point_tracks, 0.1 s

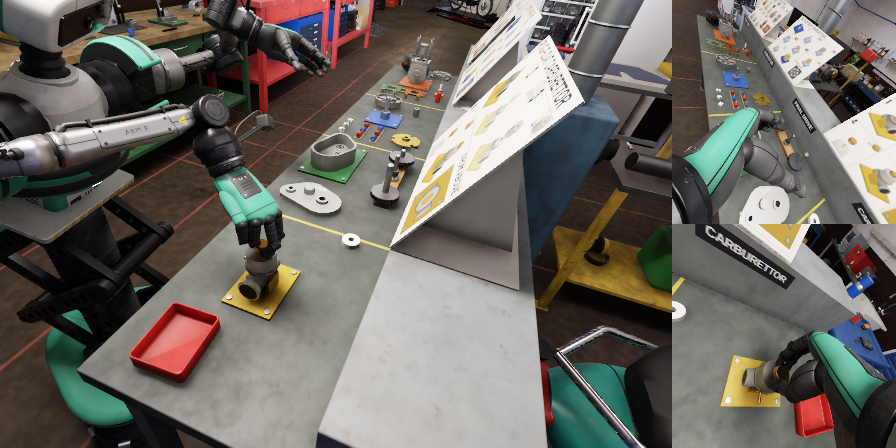R -130 34 619, -10 78 62, 75 47 -47, 17, tips 16 30 124, 23 62 125, 6 63 125, -10 40 60, -21 40 54. L -56 -365 820, 67 74 -8, -52 38 -76, 96, tips 15 12 123, 21 -106 124, 4 -106 125, -13 -107 122, -28 -104 102. Camera 537, 9 -78 -62
0: (258.1, 184.4, 0.544)
1: (253.5, 237.3, 0.628)
2: (267.5, 248.0, 0.610)
3: (0.016, 0.030, 0.124)
4: (0.023, 0.062, 0.125)
5: (0.006, 0.063, 0.125)
6: (-0.010, 0.040, 0.060)
7: (-0.021, 0.040, 0.054)
10: (276.8, 28.5, 0.830)
11: (295.7, 65.8, 0.776)
12: (324.5, 63.5, 0.864)
13: (0.015, 0.012, 0.123)
14: (0.021, -0.106, 0.124)
15: (0.004, -0.106, 0.125)
16: (-0.013, -0.107, 0.122)
17: (-0.028, -0.104, 0.102)

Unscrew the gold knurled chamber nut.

0: (258.1, 184.3, 0.545)
1: (254.3, 241.1, 0.621)
2: (266.7, 244.0, 0.618)
3: (0.016, 0.044, 0.120)
4: (0.022, 0.054, 0.123)
5: (0.006, 0.057, 0.122)
6: (-0.010, 0.041, 0.058)
7: (-0.021, 0.041, 0.052)
10: (276.8, 28.6, 0.830)
11: (295.8, 65.9, 0.776)
12: (324.6, 63.5, 0.864)
